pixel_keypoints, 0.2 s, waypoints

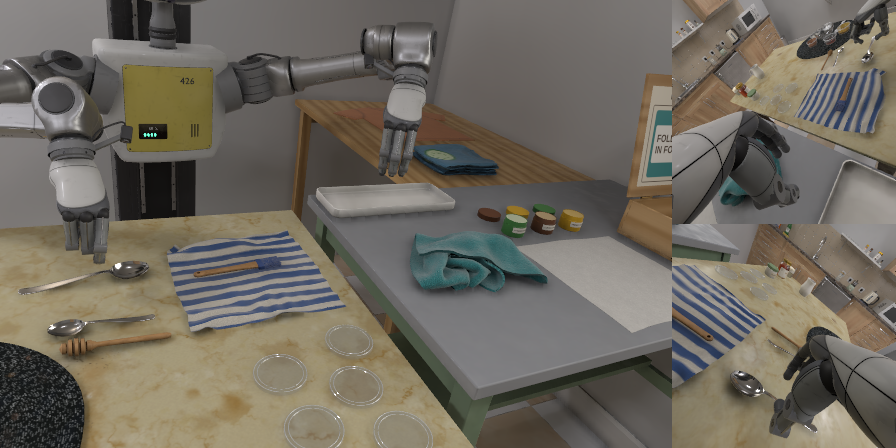R -378 47 792, -13 89 43, 48 44 -76, 18, tips 16 27 122, 18 75 124, 7 47 80, -11 43 71. L 101 -121 977, -12 85 51, 12 -50 86, 48, tips 13 -19 134, 25 -82 135, 7 -83 135, -11 -83 132. Base. Camera 1245, 13 -89 -44

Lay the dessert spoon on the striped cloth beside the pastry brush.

R257458514262553509265568517t501505500i500494500m500500499r500500500 L561316500551395503550417497t500500500i500500500m500500500r500500500 B500500500
